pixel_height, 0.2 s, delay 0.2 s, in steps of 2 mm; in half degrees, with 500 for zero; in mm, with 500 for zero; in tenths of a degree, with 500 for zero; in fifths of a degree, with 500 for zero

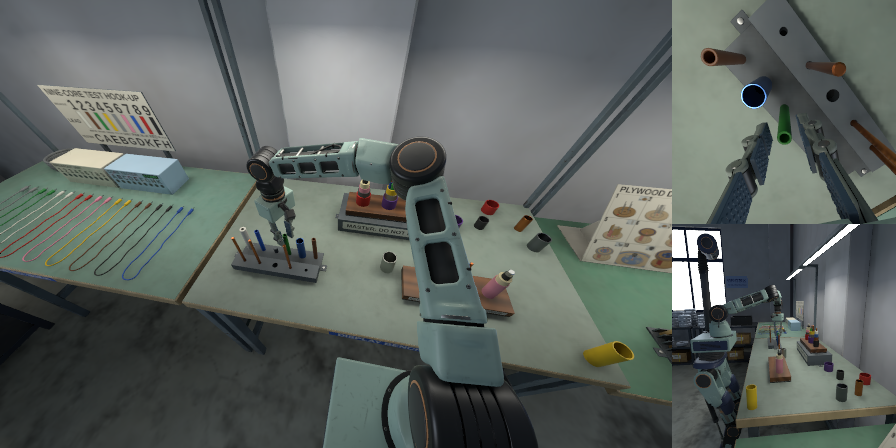R -172 587 475, 0 100 0, -58 0 -82, 33. Base. Head 10 48. Camera 1553, 0 74 67, 100 0 0

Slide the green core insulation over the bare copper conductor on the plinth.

R284236482500500500475 E501500
